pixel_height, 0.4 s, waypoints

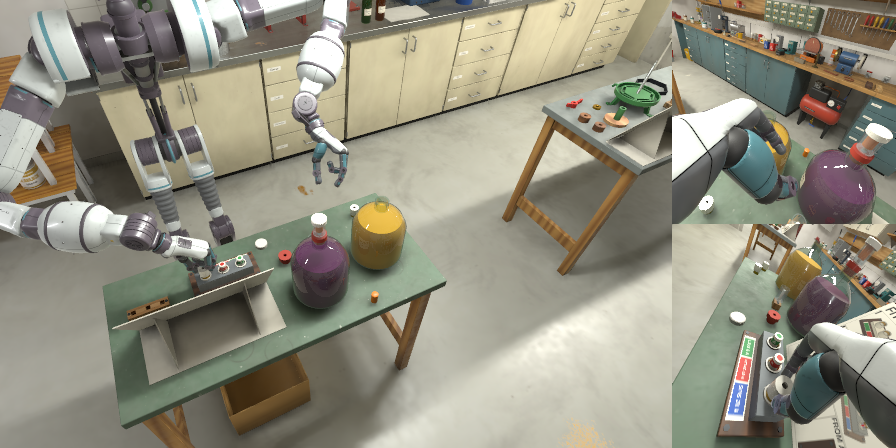R -422 1082 796, 2 100 1, 99 -3 12, 14, tips 21 36 153, 23 84 154, 9 56 78. L -14 880 1003, -13 74 -65, -98 1 20, 23, tips 21 -27 154, 22 -88 155, 8 -54 93. Base. Camera 1185, 1 74 68, 100 -1 0

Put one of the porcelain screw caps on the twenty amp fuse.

R201267100499575499486t502516496i502485496m500499501 L328179305500500500501t500500500i500500500m501500499 B500500500
